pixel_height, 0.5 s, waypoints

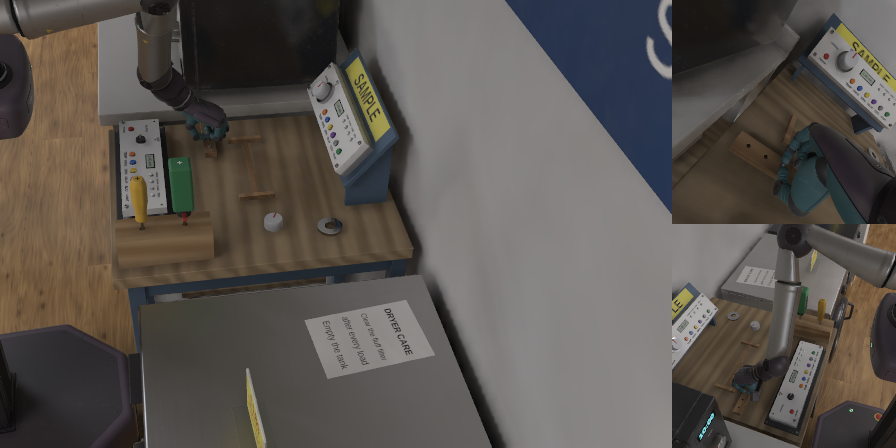R -238 1196 1684, 0 100 1, 98 0 20, 0, tips 18 36 106, 19 55 108, 7 44 70, -10 40 62, -21 39 57. Base. Camera 1209, 3 65 76, 100 -5 0

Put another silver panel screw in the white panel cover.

R206133033500500500501t500501499i500498499m500500498r500501499l500501499 B500500500
